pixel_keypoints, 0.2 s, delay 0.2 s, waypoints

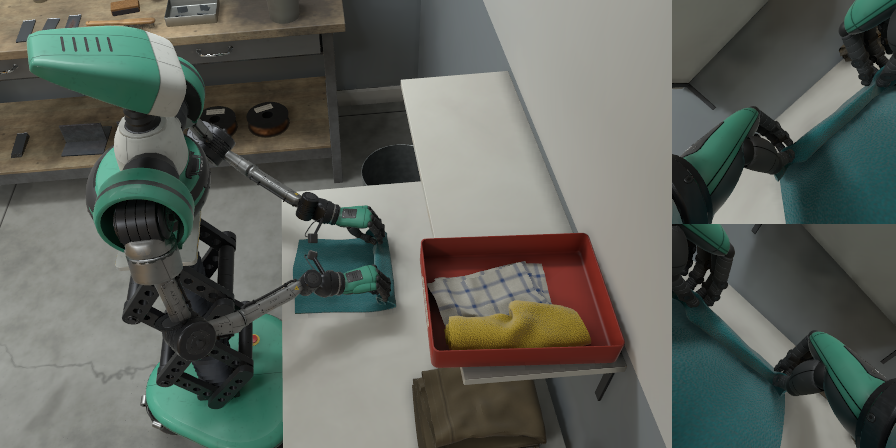R 122 174 1746, 57 49 66, 79 -56 -27, 2, tips 15 34 126, 21 52 126, 3 51 127, -13 47 121, -28 49 109. L 115 45 1860, 58 57 58, -81 28 52, 3, tips 16 -37 124, 21 -56 126, 4 -54 127, -13 -48 122, -28 -49 109. Base. Camera 2241, -6 -67 -74

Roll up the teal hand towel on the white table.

R511573507537602504541597505t501521493i499490496m501494497r500500500l501501500 L507493507532527504536524506t500485495i499509496m500507496r500500499 B501500500
